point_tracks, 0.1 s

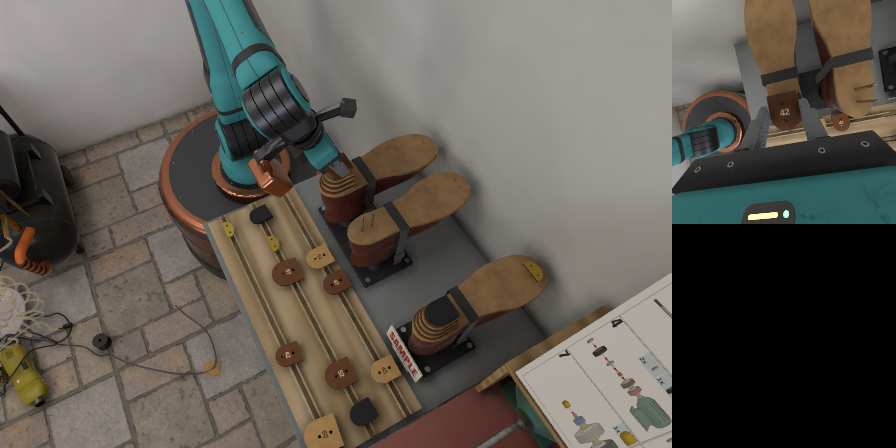R 1 -122 894, 41 27 87, 46 77 -45, 42. Camera 1707, 0 -50 -86
0: (307.1, 133.1, 0.789)
1: (328.4, 149.1, 0.908)
2: (343.1, 171.5, 0.880)

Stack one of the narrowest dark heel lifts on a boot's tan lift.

0: (306.9, 135.4, 0.795)
1: (329.3, 152.7, 0.911)
2: (341.6, 171.6, 0.888)
